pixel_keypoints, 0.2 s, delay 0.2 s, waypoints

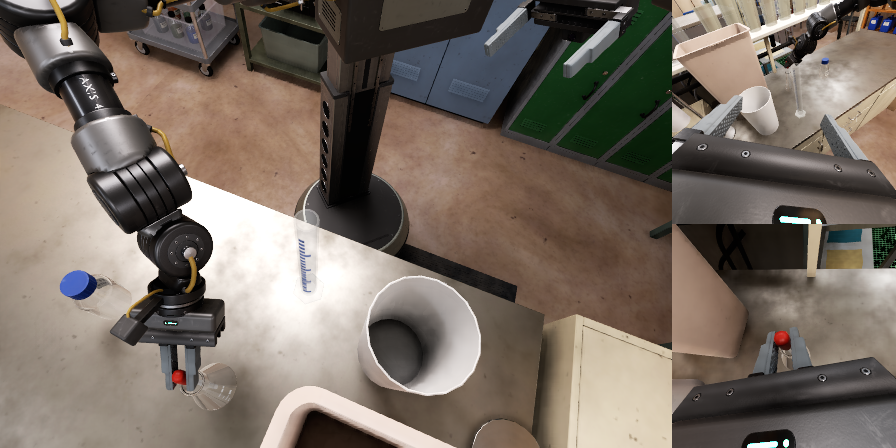R -220 223 496, -8 96 27, -100 -7 -3, 18. L 258 -226 460, -72 69 2, -51 -54 67, 110. Camera 753, 6 -45 -89

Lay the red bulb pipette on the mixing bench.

R337609448353728450328725451 L758151499652230500740261498
